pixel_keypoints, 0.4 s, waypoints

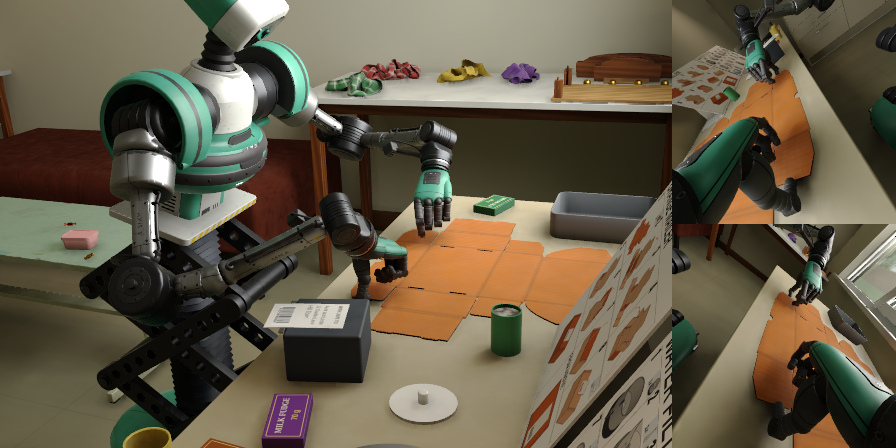R 73 120 1326, 12 90 42, 54 -42 73, 33, tips 16 13 108, 16 79 107, 6 43 75, -10 40 66, -21 39 60. L 184 24 1571, 2 97 22, 24 -22 94, 34, tips 16 -12 108, 16 -79 107, 6 -43 75, -10 -40 66, -21 -39 60. Base. Camera 1311, -6 -94 -34

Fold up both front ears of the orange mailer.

R534478500538576508549559499t501504499i500500500m500500499r500500500l500500500 L584410487585495479582500487t500496498i500500500m500499500r500500500l499500500 B500500500
